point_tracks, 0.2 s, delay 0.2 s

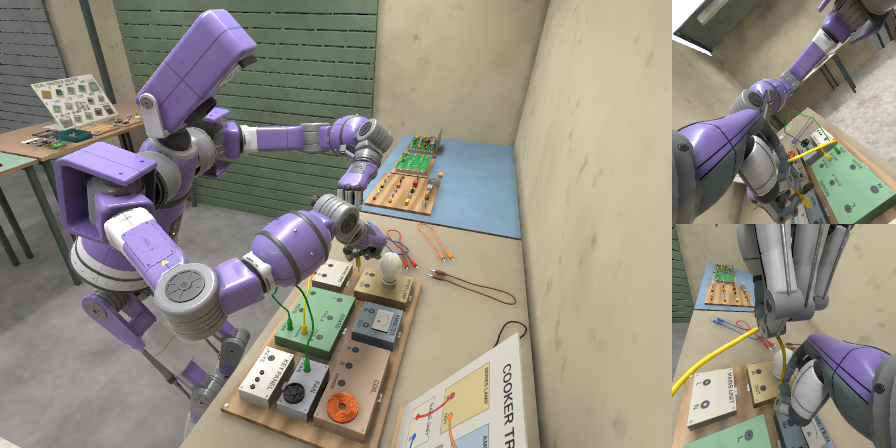R 57 81 912, -13 69 71, 87 -27 42, 0, tips 18 36 105, 20 52 107, 6 43 72, -10 40 64. L 26 -10 883, -7 98 18, 40 -14 90, 0, tips 17 -35 106, 20 -48 107, 7 -45 63, -10 -43 56. Base. Camera 694, 1 -86 -50
0: (368.5, 222.2, 0.827)
1: (355.2, 258.0, 0.908)
2: (362.2, 255.5, 0.917)
3: (0.018, 0.036, 0.105)
4: (0.020, 0.052, 0.107)
5: (0.006, 0.043, 0.072)
6: (-0.010, 0.040, 0.064)
10: (350.4, 166.7, 0.861)
11: (347.9, 218.3, 0.892)
12: (344.6, 219.5, 0.874)
13: (0.017, -0.035, 0.106)
14: (0.020, -0.048, 0.107)
15: (0.007, -0.045, 0.063)
16: (-0.010, -0.043, 0.056)
base: (0.000, 0.000, 0.000)

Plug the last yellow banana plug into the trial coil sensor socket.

3: (0.019, 0.045, 0.102)
4: (0.021, 0.045, 0.103)
5: (0.006, 0.044, 0.070)
6: (-0.010, 0.040, 0.063)
10: (350.4, 166.7, 0.861)
11: (347.9, 218.3, 0.892)
12: (344.6, 219.4, 0.874)
13: (0.019, -0.042, 0.101)
14: (0.021, -0.039, 0.101)
16: (-0.010, -0.042, 0.056)
